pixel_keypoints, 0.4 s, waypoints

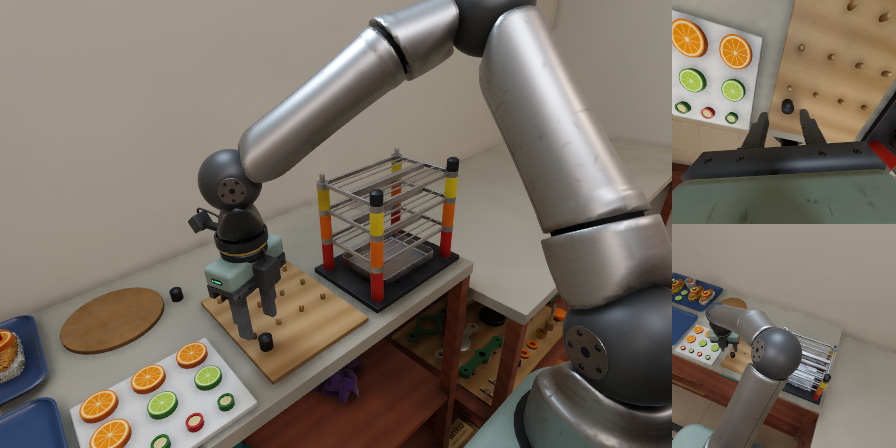R -117 143 594, 6 88 47, 49 -44 75, 44. Base. Camera 471, -5 -88 -47

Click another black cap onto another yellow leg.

R415565534414682532440642530
